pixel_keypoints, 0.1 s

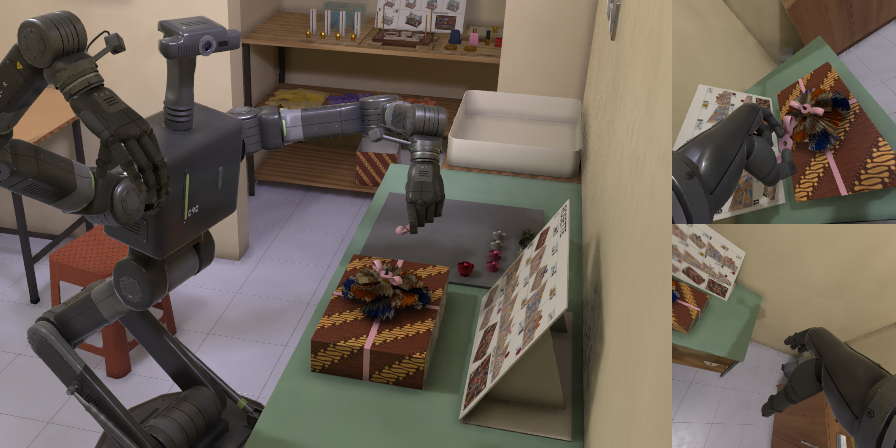R -296 -64 1219, -1 89 45, 87 23 -43, 96, tips 15 -12 123, 21 106 124, 4 106 125, -13 107 122, -28 104 102. L 159 12 1713, -1 89 45, 8 -45 89, 10, tips 18 -29 107, 18 -64 108, 7 -45 63, -10 -43 56, -22 -42 51. Base. Camera 977, 1 -89 -45

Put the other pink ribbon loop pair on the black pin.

R288314500266421500328445500 L566442474562520472561527478t500497498i501505498m500500500r500500500l500500500 B500500500
